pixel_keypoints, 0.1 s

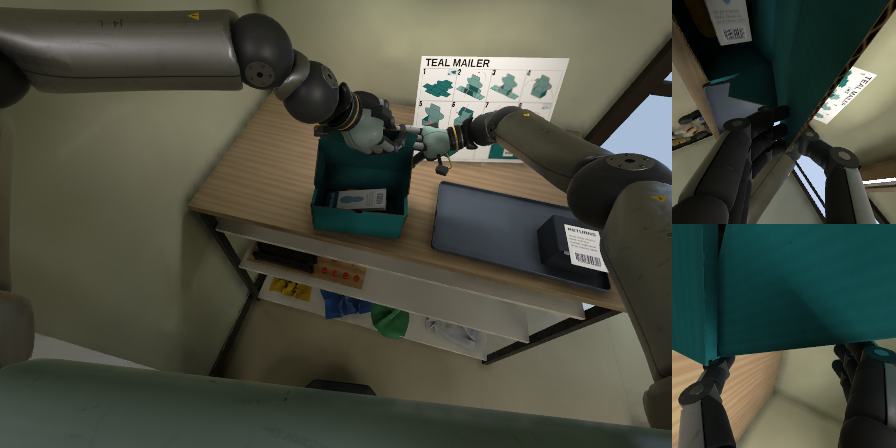R 141 -178 742, -93 19 32, -37 -34 -86, 117, tips 0 -68 145, 23 66 147, 0 66 147, -23 66 147. L 109 -176 564, 61 0 79, 2 -100 -2, 0, tips 0 14 144, 23 -2 146, 0 -2 145, -23 -2 145. Base. Head 6 54. Camera 1483, 0 -58 -82

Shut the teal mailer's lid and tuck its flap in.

R598379497556419491544374505t500500500i500500500m500500500r500500500 L518365505552365496552381501t500486494i500507496m500506497r500506497 B500500500 E499500
